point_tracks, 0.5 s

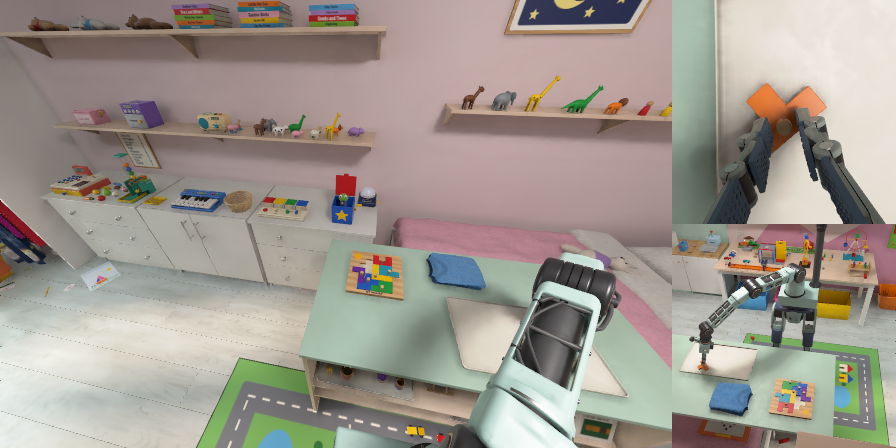R 744 343 801, 24 75 61, 11 61 -79, 26. Base. Camera 812, 0 -79 -61
0: (555.2, 300.7, 0.728)
1: (537.8, 313.0, 0.819)
2: (548.5, 325.1, 0.783)
base: (0.000, 0.000, 0.000)

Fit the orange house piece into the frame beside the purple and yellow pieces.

0: (553.5, 301.8, 0.733)
1: (538.2, 315.8, 0.818)
2: (545.3, 324.0, 0.794)
